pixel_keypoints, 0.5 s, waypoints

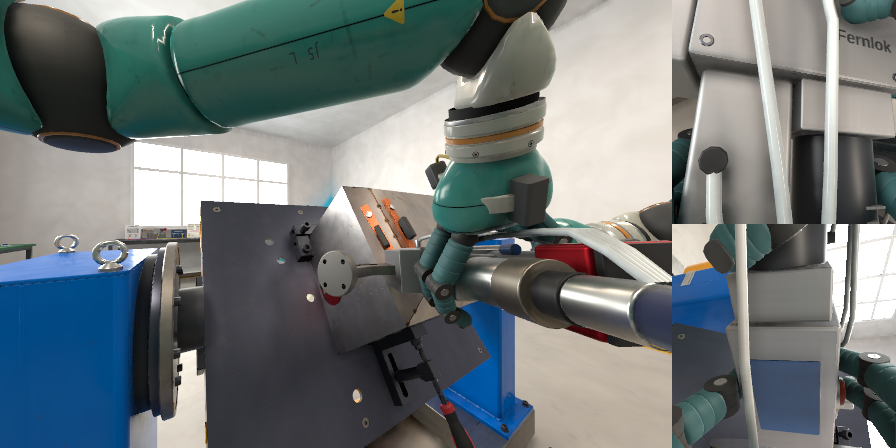R 190 63 312, -96 23 17, -21 -97 14, 54, tips 0 -29 146, 12 39 146, -12 46 147. L 155 74 229, 26 88 40, 96 -29 1, 71, tips 0 51 144, 12 -39 146, -12 -35 145. Base. Head 3 0. Camera 1098, 0 -100 0

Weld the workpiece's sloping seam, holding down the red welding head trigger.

R738550476645609483632544478t500526491i500476495m500482499 L662441467695595472622627475t500471497i500523496m500520497 B500500500 E499500
